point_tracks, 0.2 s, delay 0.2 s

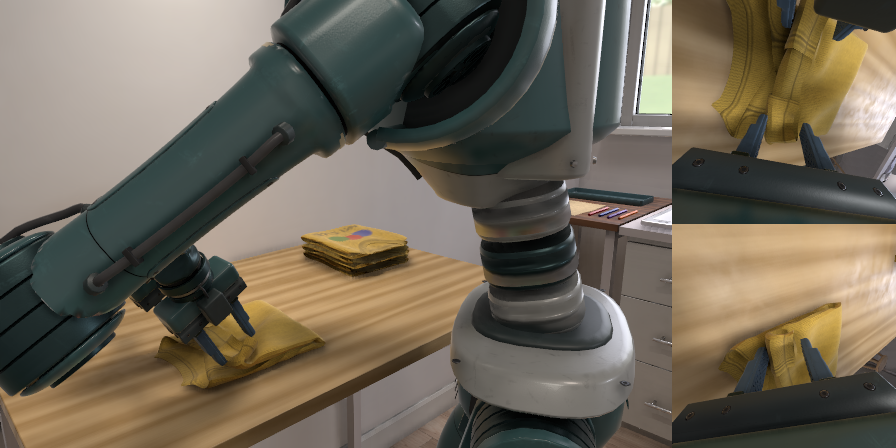R -226 150 857, 45 76 46, 63 -64 44, 46. L -149 170 762, 33 74 58, 64 -63 44, 46. Base. Camera 1186, -2 -97 -23
0: (150.8, 261.3, 0.801)
1: (180.5, 330.2, 0.842)
2: (211.0, 301.0, 0.871)
10: (191.3, 284.8, 0.692)
11: (248.0, 324.6, 0.776)
12: (214.5, 357.8, 0.747)
base: (0.000, 0.000, 0.000)

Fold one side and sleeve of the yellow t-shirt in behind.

0: (149.3, 257.9, 0.799)
1: (175.8, 329.1, 0.836)
2: (207.7, 301.1, 0.867)
10: (189.3, 281.3, 0.690)
11: (244.4, 324.7, 0.772)
12: (209.7, 356.8, 0.742)
